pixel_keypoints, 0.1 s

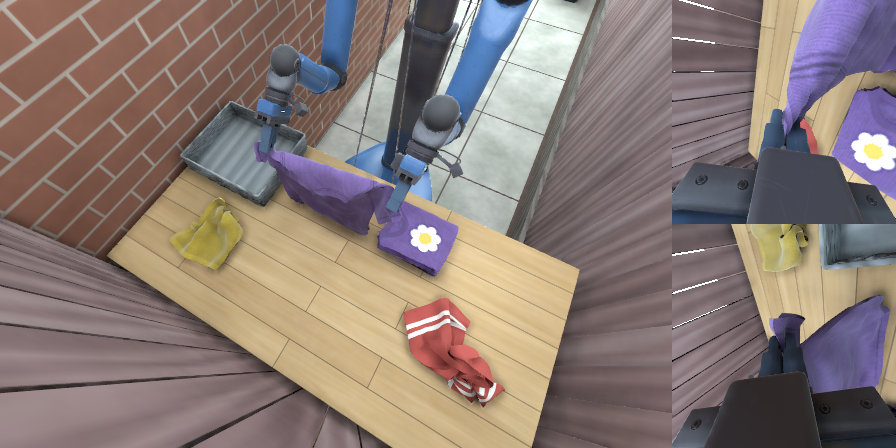R -193 -213 869, -30 87 40, 39 -27 88, 6. L 139 -46 749, -36 83 42, 37 -28 89, 6. Base. Camera 977, -3 -41 -91

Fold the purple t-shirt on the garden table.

R437334509424399511432397518 L574420513553485513550489522 B500500500
